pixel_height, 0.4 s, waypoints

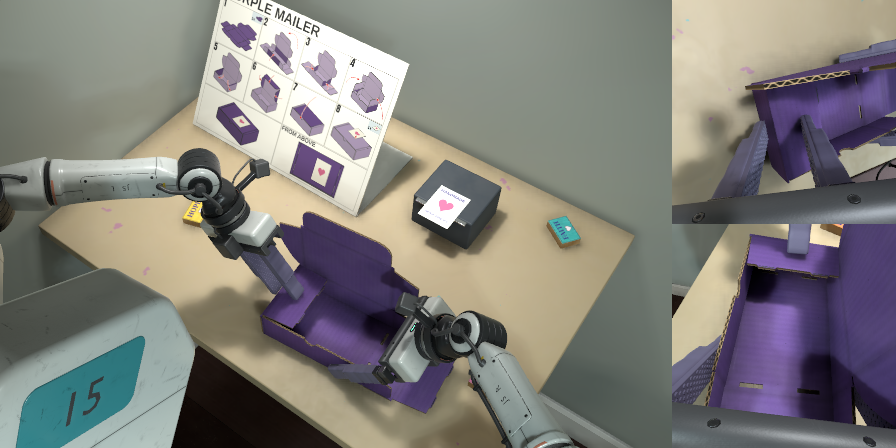R 22 1067 606, -61 69 38, 53 0 85, 120. L -99 1025 682, 42 89 -16, 73 -44 -52, 39. Base. Camera 1087, -1 78 62, 100 1 0

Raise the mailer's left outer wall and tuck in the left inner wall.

R358339018499500498496 L286292047518496528494 B500500500
